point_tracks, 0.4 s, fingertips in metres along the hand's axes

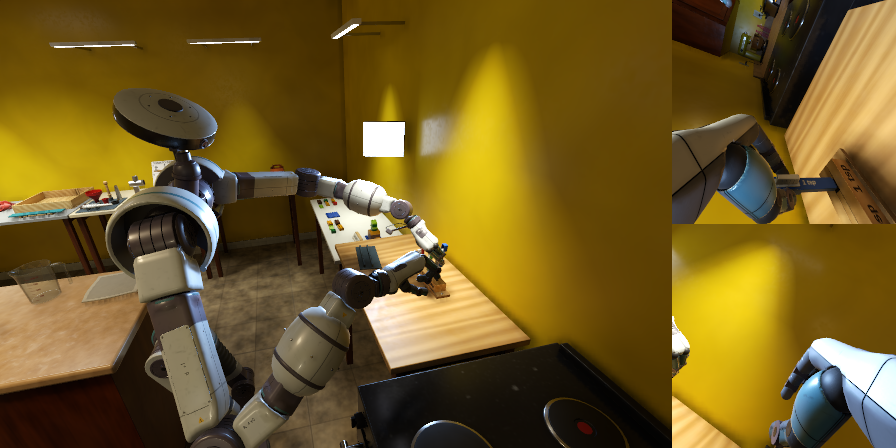R 257 162 872, 69 50 52, 61 -79 -6, 19, tips 21 31 153, 23 86 155, 8 55 93. L 419 143 1279, 62 68 39, -22 -32 92, 4, tips 22 -41 153, 24 -75 154, 9 -56 78. Base. Camera 818, -5 -91 -41
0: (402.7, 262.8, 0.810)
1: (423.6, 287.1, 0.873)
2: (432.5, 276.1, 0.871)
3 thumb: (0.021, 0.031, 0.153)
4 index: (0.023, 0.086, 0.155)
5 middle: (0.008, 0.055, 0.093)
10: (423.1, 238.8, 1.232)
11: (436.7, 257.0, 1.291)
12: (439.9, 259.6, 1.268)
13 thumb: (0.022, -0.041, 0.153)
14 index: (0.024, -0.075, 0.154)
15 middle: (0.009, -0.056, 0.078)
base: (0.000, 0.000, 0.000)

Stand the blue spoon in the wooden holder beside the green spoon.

0: (402.8, 262.8, 0.810)
1: (423.6, 287.0, 0.873)
2: (432.5, 276.0, 0.871)
3 thumb: (0.021, 0.030, 0.153)
4 index: (0.022, 0.085, 0.155)
10: (424.1, 240.1, 1.237)
11: (437.9, 258.4, 1.293)
12: (440.5, 260.5, 1.274)
13 thumb: (0.023, -0.052, 0.150)
14 index: (0.025, -0.065, 0.151)
15 middle: (0.009, -0.056, 0.079)
